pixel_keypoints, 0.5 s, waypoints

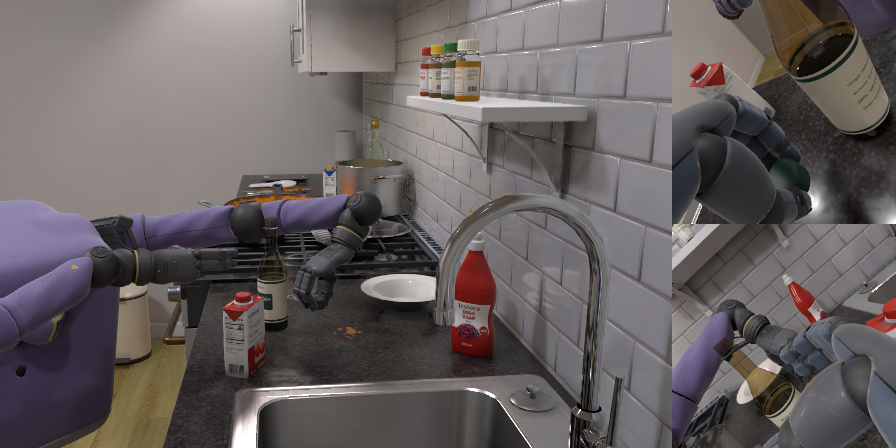R -239 58 1254, 43 -5 90, 90 10 -43, 83, tips 17 -12 104, 26 92 107, 7 92 107. L -36 149 1300, -4 98 19, 75 -10 65, 20, tips 17 -22 105, 26 -57 106, 7 -57 107. Camera 494, -1 -98 -22

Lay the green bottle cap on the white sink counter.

R330554500t500499500i500500499m500500500 L483554508485641504475645512t501468487i500523489m500513495
